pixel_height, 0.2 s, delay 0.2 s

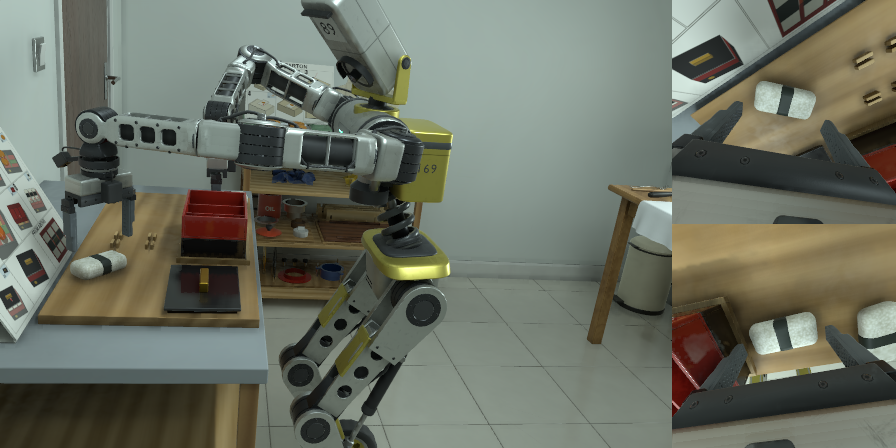R -246 469 1497, 0 100 0, -18 0 98, 110. L -396 445 1132, 0 100 0, 57 0 82, 110. Base. Camera 537, 3 32 95, 100 -10 0

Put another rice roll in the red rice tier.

R214208046500499500481 B500500500
